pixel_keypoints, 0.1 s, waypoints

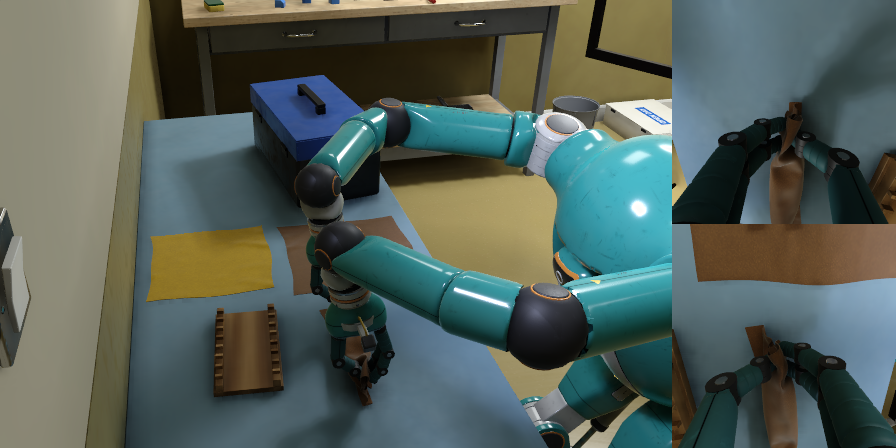R 14 131 1239, 19 82 54, 96 -26 6, 0, tips 0 -11 145, 12 1 147, -12 1 146. L 49 226 1076, 18 83 53, -96 25 -7, 0, tips 0 10 146, 12 -4 147, -12 -4 147. Base. Camera 788, 0 -86 -51

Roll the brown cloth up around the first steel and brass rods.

R503528506506612504516609505t500532480i500474484m500477485 L528630505529722503542717504t500467478i500527484m500527484 B500500500
